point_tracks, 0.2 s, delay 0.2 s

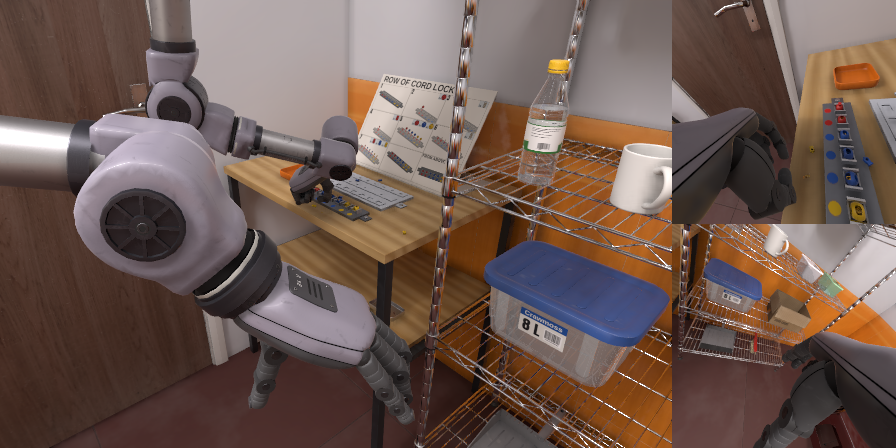R -9 144 385, 1 89 45, 98 -9 15, 96, tips 15 -12 123, 26 105 124, 5 106 125, -16 106 122, -40 102 103. L -50 -54 1063, 18 72 67, 94 8 -34, 3, tips 16 -33 108, 22 -59 110, 5 -44 74, -11 -40 66, -27 -38 59. Base. Camera 1273, -1 -89 -45
0: (321.4, 271.8, 0.330)
1: (258.8, 394.9, 0.376)
2: (388.0, 376.1, 0.394)
3: (0.015, -0.012, 0.123)
4: (0.026, 0.105, 0.124)
5: (0.005, 0.106, 0.125)
6: (-0.016, 0.106, 0.122)
7: (-0.040, 0.102, 0.103)
10: (303.3, 161.3, 0.983)
11: (319.1, 201.4, 1.059)
12: (310.4, 200.8, 1.067)
13: (0.016, -0.033, 0.108)
14: (0.022, -0.059, 0.110)
15: (0.005, -0.044, 0.074)
16: (-0.011, -0.040, 0.066)
17: (-0.027, -0.038, 0.059)
base: (0.000, 0.000, 0.000)

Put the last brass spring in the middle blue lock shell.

0: (321.2, 272.2, 0.331)
1: (258.6, 395.1, 0.376)
2: (387.7, 376.3, 0.394)
10: (307.3, 167.5, 0.993)
11: (322.6, 205.9, 1.072)
12: (313.8, 205.2, 1.080)
15: (0.005, -0.044, 0.075)
16: (-0.012, -0.040, 0.065)
